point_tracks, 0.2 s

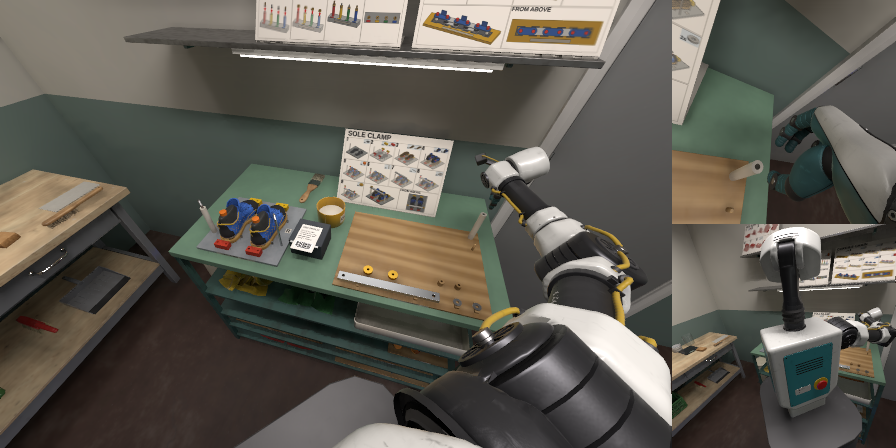R 514 -73 809, 1 70 71, 57 -59 57, 32, tips 15 23 124, 24 70 125, 6 71 125, -10 40 66, -22 39 59. Base. Head -30 45. Camera 710, 0 -71 -71
0: (511.1, 168.9, 0.723)
1: (491.0, 204.8, 0.794)
2: (494.3, 196.3, 0.824)
3: (0.015, 0.023, 0.124)
4: (0.024, 0.070, 0.125)
5: (0.006, 0.071, 0.125)
6: (-0.010, 0.040, 0.066)
7: (-0.022, 0.039, 0.059)
base: (0.000, 0.000, 0.000)
head: (-0.524, 0.785)

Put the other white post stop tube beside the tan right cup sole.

0: (511.3, 169.0, 0.723)
1: (491.2, 204.9, 0.794)
2: (494.5, 196.4, 0.823)
6: (-0.010, 0.040, 0.065)
7: (-0.021, 0.039, 0.058)
head: (-0.522, 0.784)
